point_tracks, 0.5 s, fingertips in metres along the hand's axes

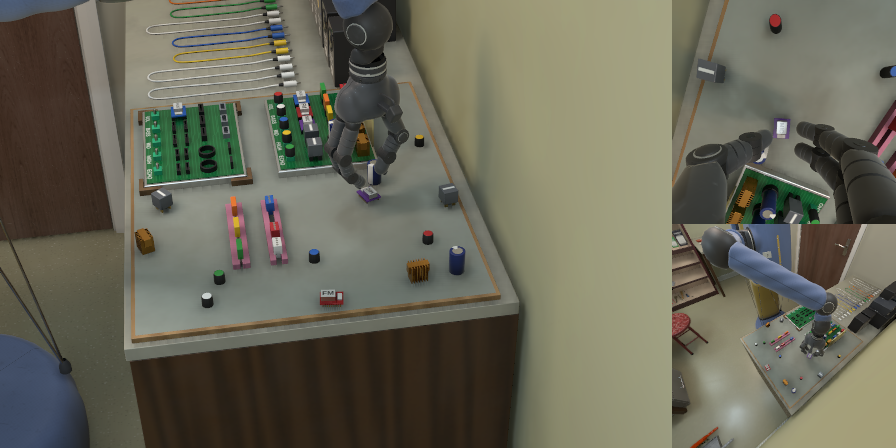R 54 -94 1883, 2 80 59, -87 31 -39, 29, tips 0 -26 177, 15 25 179, -15 25 178. Base. Camera 1112, -3 -81 -59
0: (366.8, 104.9, 1.812)
1: (379.3, 162.7, 1.893)
2: (354.2, 171.0, 1.874)
3 thumb: (0.000, -0.026, 0.177)
4 index: (0.015, 0.025, 0.179)
5 middle: (-0.015, 0.025, 0.178)
base: (0.000, 0.000, 0.000)

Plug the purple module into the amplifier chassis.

0: (366.6, 106.4, 1.814)
1: (379.5, 163.8, 1.895)
2: (354.5, 172.4, 1.876)
